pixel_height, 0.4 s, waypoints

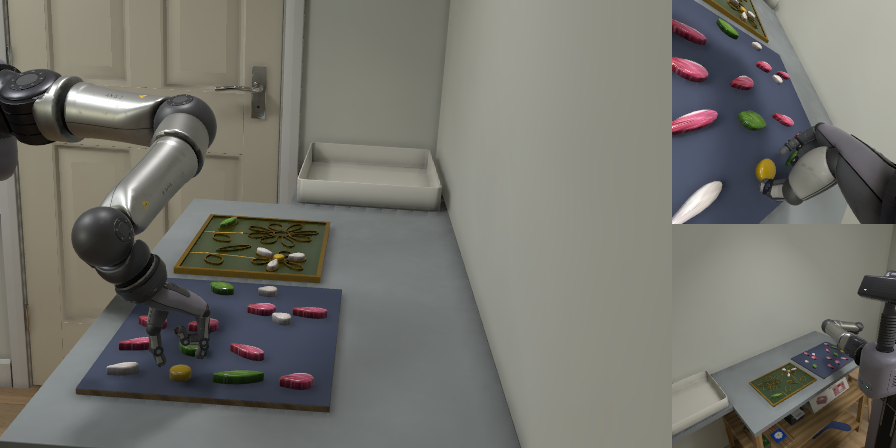R -176 479 936, 0 100 0, 87 0 48, 24, tips 12 14 104, 12 65 105, 5 36 63, -8 34 56. Base. Camera 520, 2 30 95, 100 -5 0

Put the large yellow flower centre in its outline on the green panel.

R179364026500500500498t500501500i500499500m500501499r500499500 B500500500
